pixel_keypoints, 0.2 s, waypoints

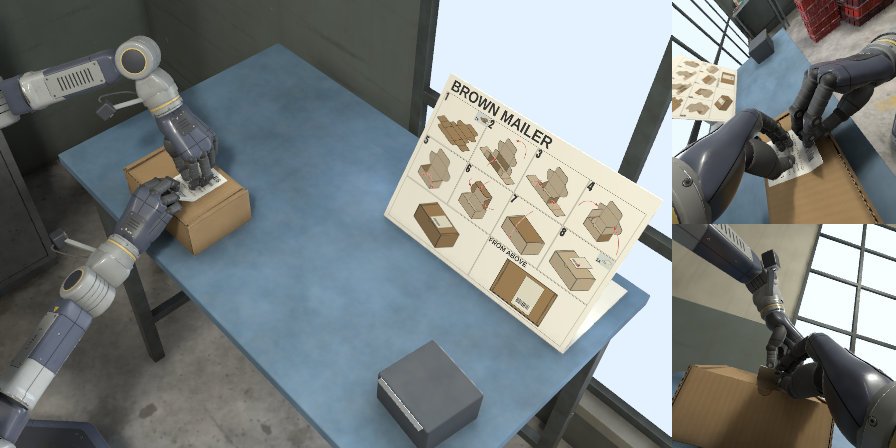R -303 -63 1348, 38 -40 84, 38 -75 -53, 0, tips 14 41 123, 22 52 125, 6 52 124, -10 43 56, -22 42 51. L -268 -84 1374, -2 65 76, -75 -51 42, 10, tips 15 -34 124, 23 -58 125, 7 -59 125, -10 -41 66, -21 -39 59. Base. Camera 1864, 0 -67 -75

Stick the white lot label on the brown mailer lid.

R293485499332453499335440499t501513495i499493497m499493496r500500500l500500500 L350358504352422505365436504t500500500i500498500m500499500r499500500l500500500 B500500500
